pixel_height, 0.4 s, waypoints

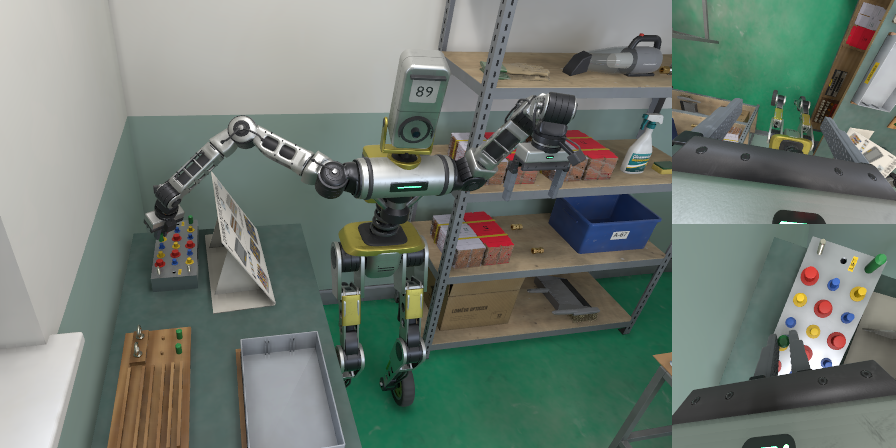R -504 977 1344, -32 90 30, 69 0 72, 15. L 493 564 1017, 0 100 0, -98 0 -21, 110. Base. Camera 1109, 4 56 83, 100 -7 0

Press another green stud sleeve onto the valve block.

R161211132501506500485 L529193546 B500500500
